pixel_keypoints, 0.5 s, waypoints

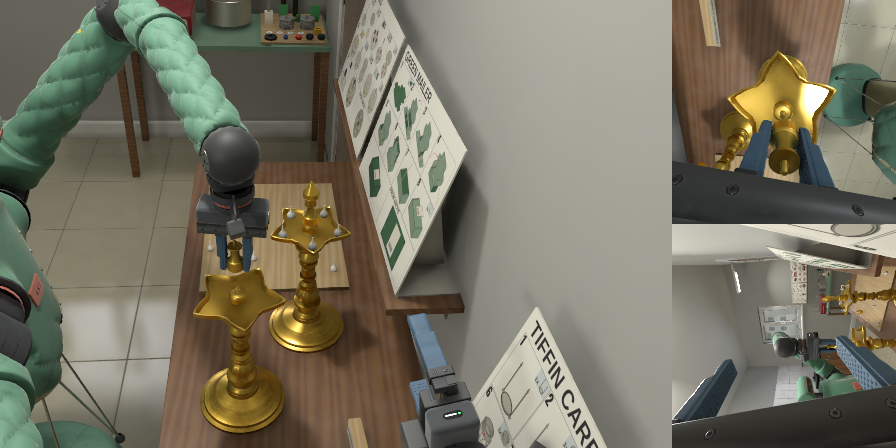R 94 151 733, -19 -64 74, 9 74 67, 110. L -170 64 1116, -6 80 60, -100 -7 0, 28. Camera 1087, 5 -80 -59

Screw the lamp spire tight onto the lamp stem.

R619846500 L400494522395577520407578520
